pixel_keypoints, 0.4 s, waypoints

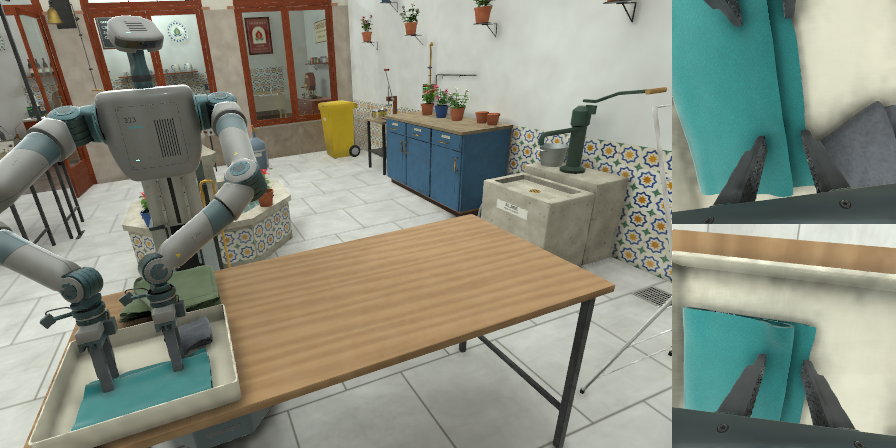R -568 393 986, 13 96 23, -33 -18 93, 49. L -417 360 1036, 13 96 23, -33 -18 93, 48. Base. Camera 728, -7 -92 -39

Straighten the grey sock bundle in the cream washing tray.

R263665509273738510278720503 L332638508343692502342708510 B500500500
